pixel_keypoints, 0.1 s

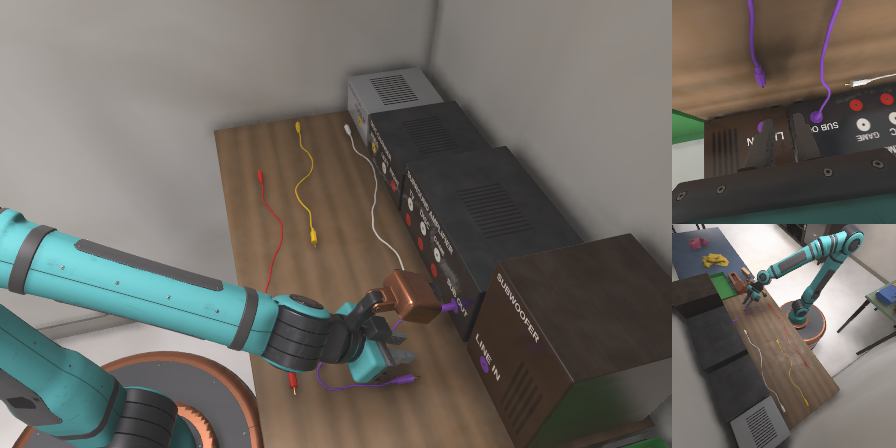R 106 198 803, 72 25 65, -35 -68 64, 24. Camera 1580, 0 -69 -72

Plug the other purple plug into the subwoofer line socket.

R505708508566728505554694505
